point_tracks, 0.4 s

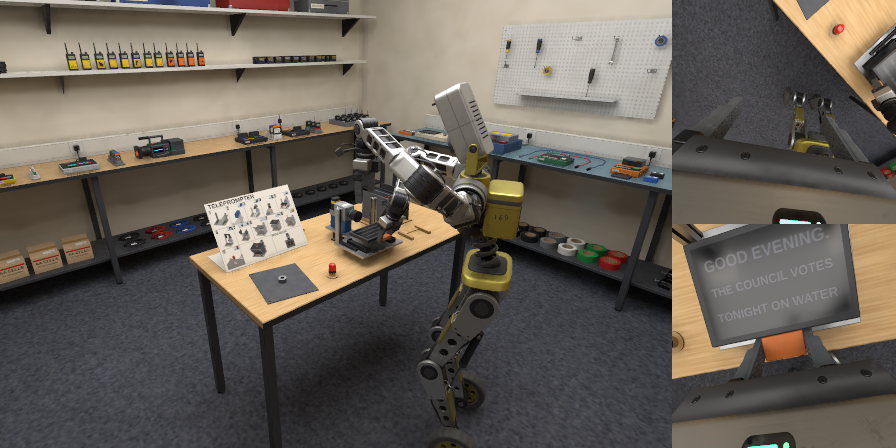R 210 61 1810, -22 75 62, 76 -26 59, 50. L 93 -98 1333, 1 92 39, 38 -37 85, 110. Base. Camera 874, -1 -92 -39
0: (391.6, 216.0, 1.736)
1: (377.6, 239.3, 1.790)
2: (388.7, 234.8, 1.831)
10: (364.9, 155.9, 1.286)
11: (370.4, 186.7, 1.388)
12: (357.2, 199.0, 1.278)
base: (0.000, 0.000, 0.000)

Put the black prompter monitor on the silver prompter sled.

0: (391.8, 217.4, 1.738)
1: (378.4, 240.1, 1.795)
2: (387.9, 236.2, 1.830)
10: (365.0, 155.9, 1.285)
11: (370.5, 186.7, 1.388)
12: (357.3, 199.1, 1.278)
